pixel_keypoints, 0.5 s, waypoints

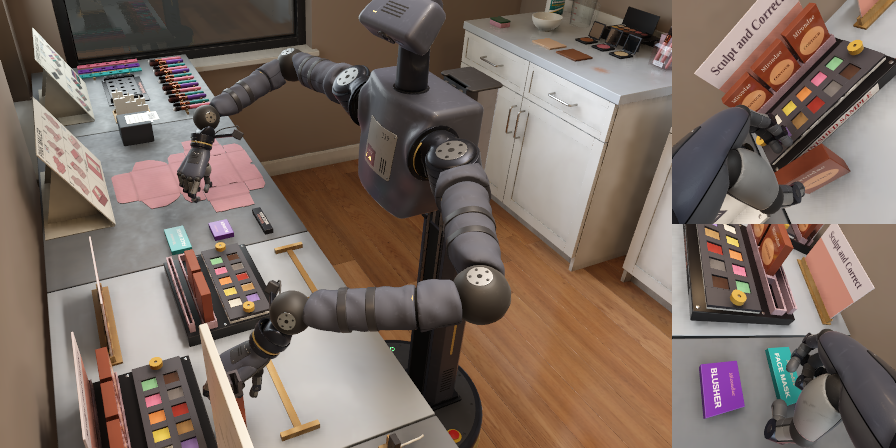R -377 -74 1717, -1 82 57, -28 54 -79, 21, tips 17 22 107, 17 72 108, 6 44 74, -10 40 66, -21 39 60. L -182 313 1123, -1 83 56, 98 -11 18, 43, tips 15 -18 125, 24 -76 125, 6 -76 126, -10 -40 66, -21 -39 59. Base. Camera 1019, 1 -83 -56

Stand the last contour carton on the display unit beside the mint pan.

R361403500370453502362466498t500500500i500501500m500500500r500500500l500500500 L397704520420766519384775519t500501500i500500500m500500500r500500500l499500499 B500500500
